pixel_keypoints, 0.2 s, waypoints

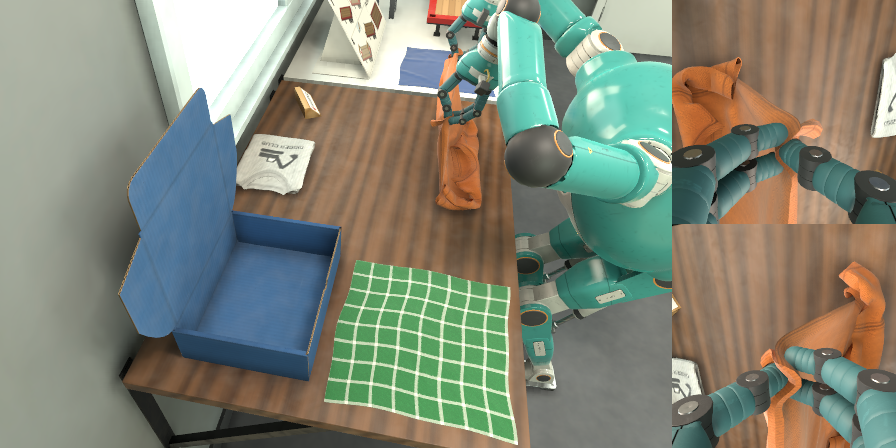R 301 -419 1227, -33 61 72, 92 37 10, 0, tips 0 -5 142, 12 8 144, -12 7 144. L 242 -229 1042, -34 60 72, -91 -39 -10, 0, tips 0 5 142, 12 -6 144, -12 -7 144. Base. Camera 825, 1 -69 -72

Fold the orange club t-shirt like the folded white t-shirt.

R655170487623234488630240488t500523485i500480490m500480490 L656255485618324485626330486t500475483i500519490m500521489 B500500500
